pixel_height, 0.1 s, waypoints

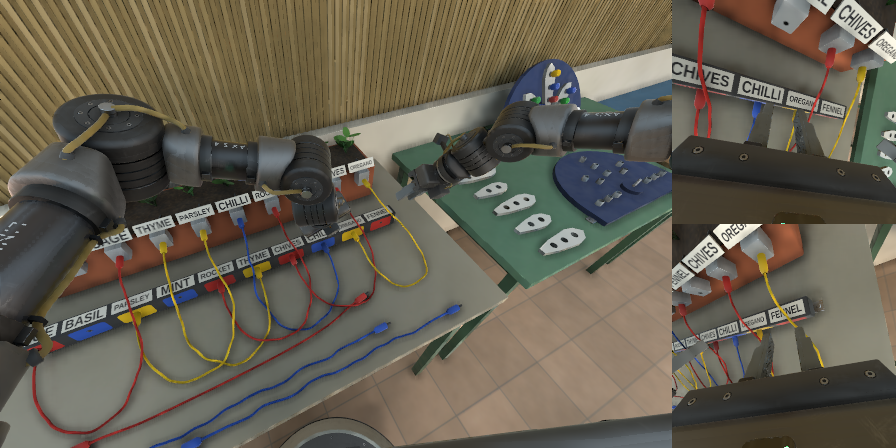R 182 490 537, -47 83 30, 85 34 40, 29. L -21 509 463, 7 82 56, 85 -34 39, 29. Base. Camera 647, 0 75 67, 100 0 0

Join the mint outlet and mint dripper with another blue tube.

R405194157500501500500 L327220138501500501500 B495500514
